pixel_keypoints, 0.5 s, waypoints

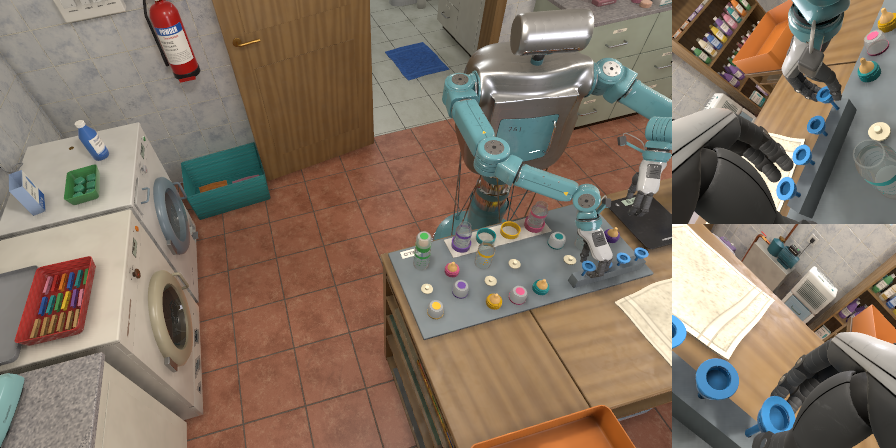R 750 124 1242, 9 64 77, 24 73 -64, 28, tips 15 24 125, 21 69 125, 4 67 126. L 882 -61 1250, 10 63 77, 27 -76 59, 50, tips 15 -14 124, 21 -79 125, 4 -79 125. Base. Camera 2063, -9 -64 -76

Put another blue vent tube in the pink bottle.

R763501471743534470750547477t500504499i500499499m500498499 L800465490781493489783517493t500498500i500502500m500501500 B500500500
